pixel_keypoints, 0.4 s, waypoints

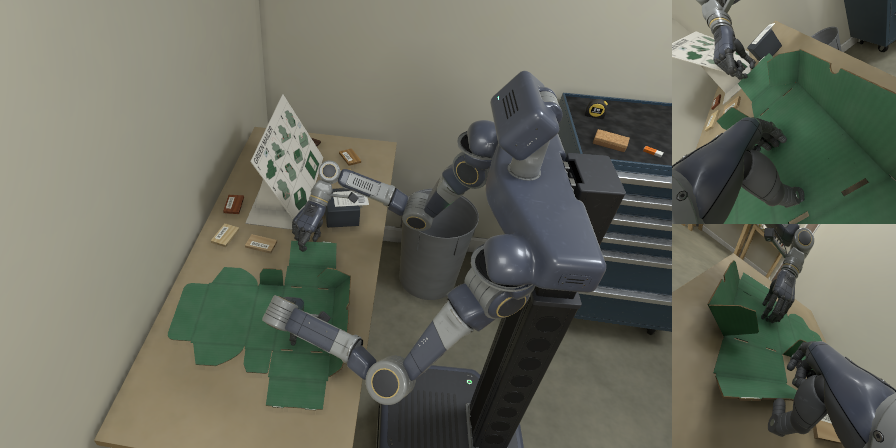R -83 70 1669, -12 83 54, -46 44 -77, 29, tips 16 17 107, 16 78 108, 6 43 75, -10 40 66, -22 39 59. L -111 287 1496, -3 73 68, -9 67 -73, 72, tips 15 -3 125, 21 -89 125, 4 -91 125, -12 -92 122, -27 -92 108. Base. Camera 1241, 2 -74 -68

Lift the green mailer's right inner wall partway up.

R476482524476527521469535525t500500500i500499500m500500500r499500500l501500500 L458615504458675506463639501t500498500i500499500m501501500r500500500l500498500 B500500500
